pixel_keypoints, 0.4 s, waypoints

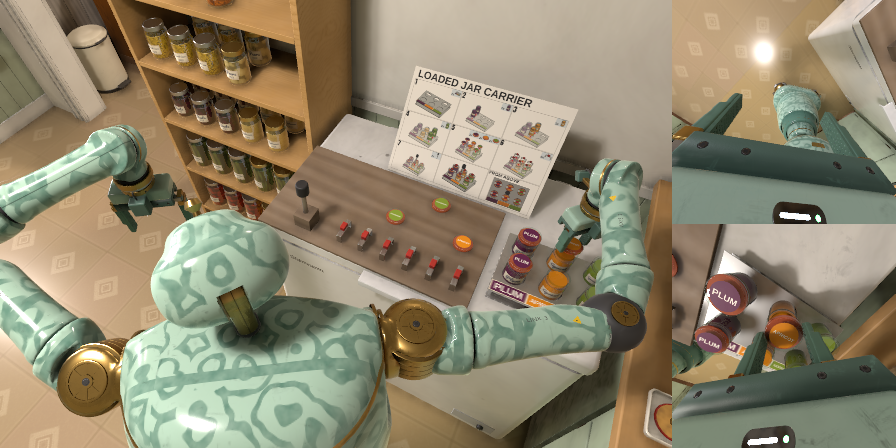R 538 42 991, 5 60 80, 96 -25 13, 50. L -368 -4 920, 4 60 80, 99 -11 3, 110. Base. Camera 968, -4 -60 -80

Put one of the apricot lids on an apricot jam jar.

R755480505722534505744524504 L303439500 B500500500
